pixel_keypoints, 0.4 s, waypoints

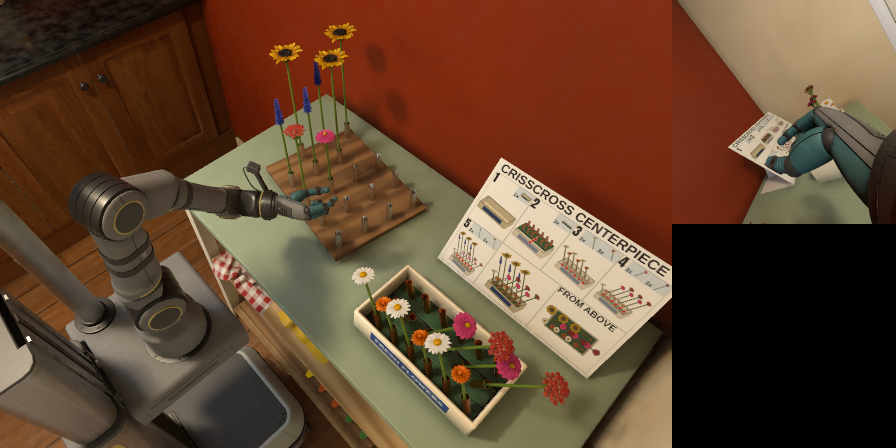R -15 -61 984, 86 -38 34, 51 62 -59, 12, tips 13 22 105, 13 56 105, 6 37 62. Base. Camera 1017, -1 -58 -81

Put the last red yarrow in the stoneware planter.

R400440594443406587449415592t500500500i500500500m500500500
